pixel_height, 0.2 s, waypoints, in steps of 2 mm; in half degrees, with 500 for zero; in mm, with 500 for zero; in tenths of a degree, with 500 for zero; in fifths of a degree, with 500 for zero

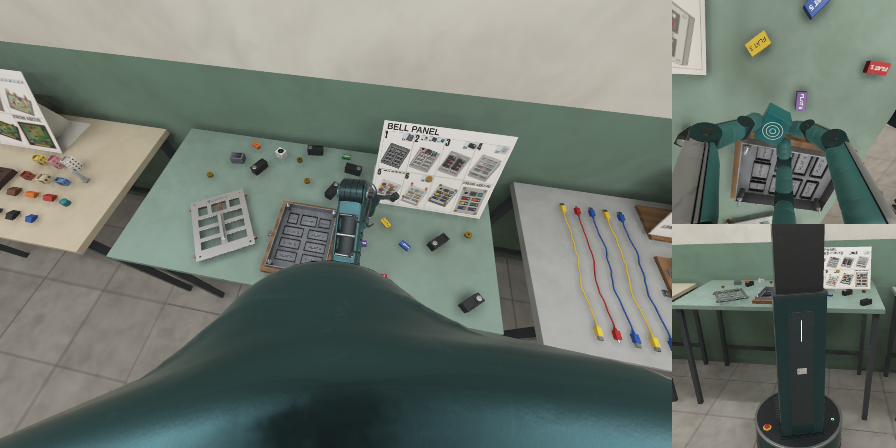R 78 696 386, 2 100 -2, -46 -1 -89, 27, tips 0 -37 153, 13 7 154, -12 7 154. Base. Head -7 62. Camera 1664, 0 88 47, 100 0 0

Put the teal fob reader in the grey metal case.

R339215482501483501485t500510497i496498498m504498498
